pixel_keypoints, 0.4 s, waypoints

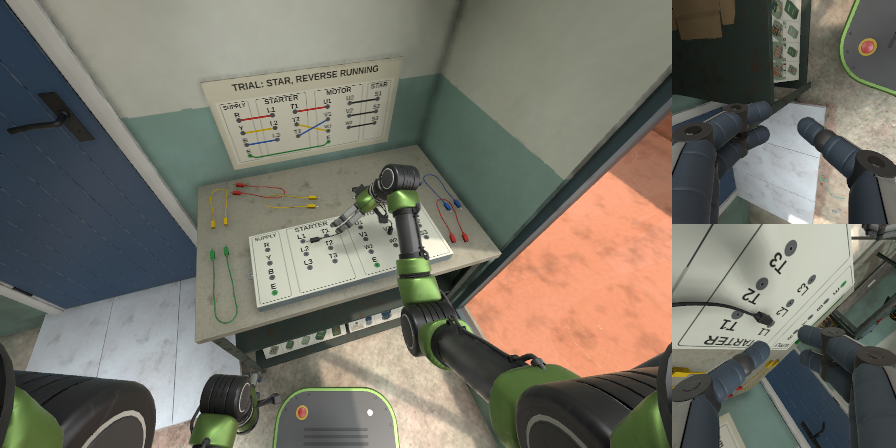R 8 0 802, -72 59 36, -18 33 -92, 24, tips 0 -21 146, 12 20 147, -12 20 146. L -220 451 732, -7 20 98, 16 97 -18, 22, tips 0 20 145, 12 -19 146, -12 -19 146. Base. Head 0 53. Camera 1551, 0 -60 -80

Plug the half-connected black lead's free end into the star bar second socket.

R515465526489497533488506549t500500500i500500500m500500501 L408775500420758499419728501t500499500i500499500m500500500 B500500500
